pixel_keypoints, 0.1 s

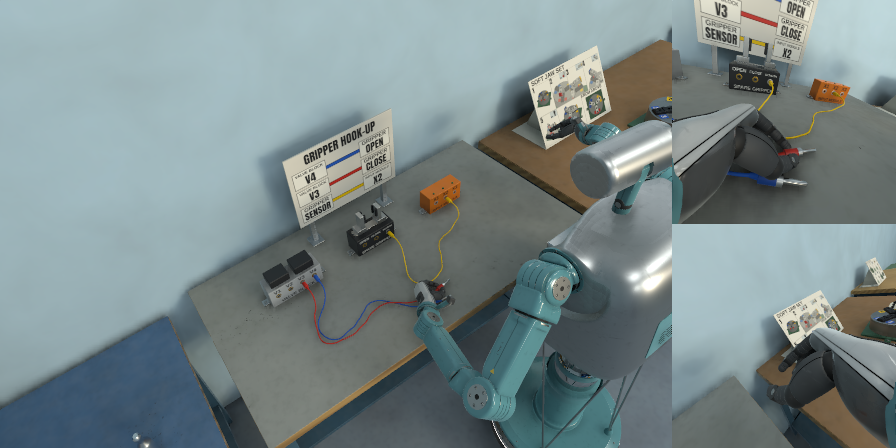R 756 -319 1656, -61 15 78, 52 -66 54, 15, tips 15 26 124, 15 68 126, 6 43 74. L 335 209 1540, 69 -6 73, 63 54 -55, 1, tips 18 -36 123, 16 -59 124, 7 -45 63. Base. Camera 1301, -14 -68 -72

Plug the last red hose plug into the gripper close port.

R748347500t500500500i500501500m500500500 L581598492603591494600587490t498490497i502511496m500500500
